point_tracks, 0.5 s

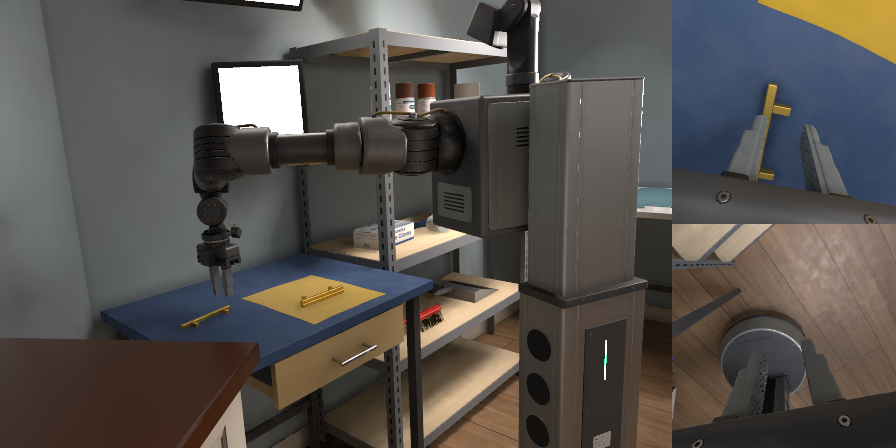R 470 -17 1551, 6 98 19, 92 -13 36, 32. L -285 168 1275, 8 98 20, 80 6 -60, 32. Base. Camera 1234, -6 -98 -19
0: (487.9, 178.6, 1.528)
1: (481.1, 218.7, 1.542)
2: (494.9, 216.6, 1.561)
10: (216.1, 243.5, 1.251)
11: (228.8, 291.0, 1.260)
12: (215.2, 288.3, 1.290)
base: (0.000, 0.000, 0.000)

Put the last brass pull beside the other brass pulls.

0: (487.9, 178.7, 1.529)
1: (481.1, 218.7, 1.542)
2: (494.9, 216.6, 1.561)
10: (205.6, 244.8, 1.247)
11: (218.1, 292.6, 1.255)
12: (204.5, 289.7, 1.285)
